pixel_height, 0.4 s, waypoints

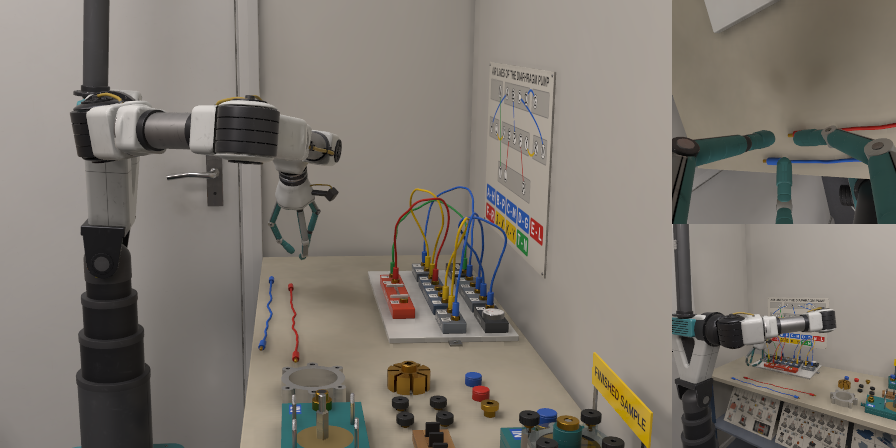R -82 480 1941, 4 88 48, -66 38 -65, 22, tips 0 -17 200, 15 9 199, -15 9 200. Base. Camera 583, 0 21 98, 100 0 0

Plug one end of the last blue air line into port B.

R277258076518446471501t500500500i500500500m500500500
